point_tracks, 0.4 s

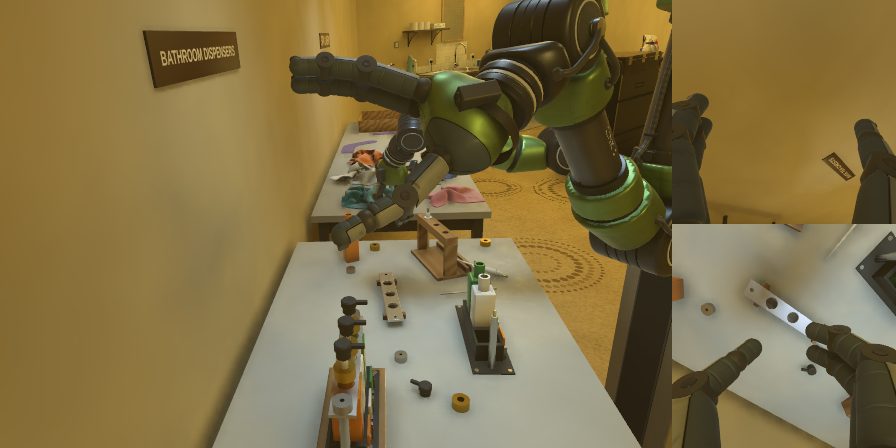R 146 -20 1183, 8 92 38, 64 24 -73, 40, tips 0 -29 146, 12 28 147, -12 28 147. L -7 -61 374, -97 21 -12, 24 91 -35, 126, tips 0 75 145, 12 -74 147, -12 -74 147. Base. Camera 653, -7 -93 -37
0: (390.7, 169.5, 1.137)
1: (384.1, 212.5, 1.204)
2: (401.3, 217.8, 1.161)
3: (0.000, -0.029, 0.146)
4: (0.012, 0.028, 0.147)
5: (-0.012, 0.028, 0.147)
10: (466.6, 119.8, 0.388)
11: (349.4, 229.8, 0.348)
12: (306.9, 74.4, 0.399)
13: (0.000, 0.075, 0.145)
14: (0.012, -0.074, 0.147)
15: (-0.012, -0.074, 0.147)
base: (0.000, 0.000, 0.000)

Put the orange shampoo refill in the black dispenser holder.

0: (360.3, 160.0, 1.220)
1: (361.4, 199.4, 1.293)
2: (364.0, 206.8, 1.238)
10: (466.6, 119.7, 0.388)
11: (349.6, 229.9, 0.348)
12: (306.8, 74.6, 0.399)
